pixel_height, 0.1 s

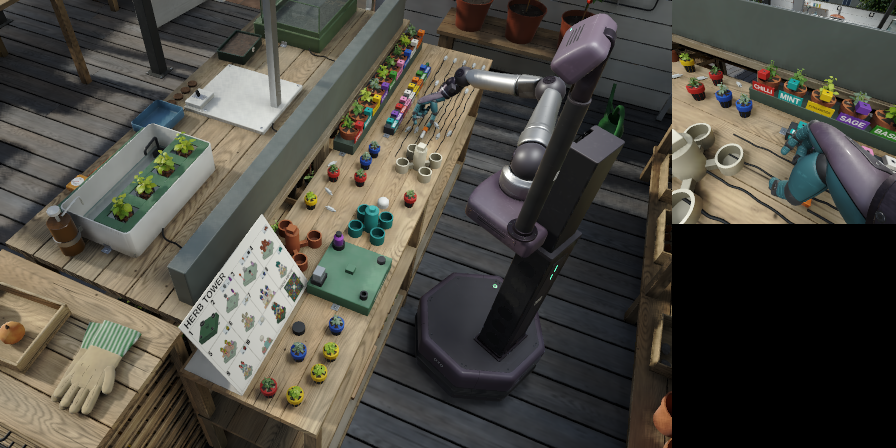R 381 1370 1737, -15 90 -41, -94 0 34, 23, tips 15 20 124, 16 73 126, 6 44 74, -10 40 66, -22 39 60. Base. Camera 1461, 2 75 66, 100 -3 0

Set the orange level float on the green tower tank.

R425121059497507501500t500500500i500500500m500500500r500500500l500500500
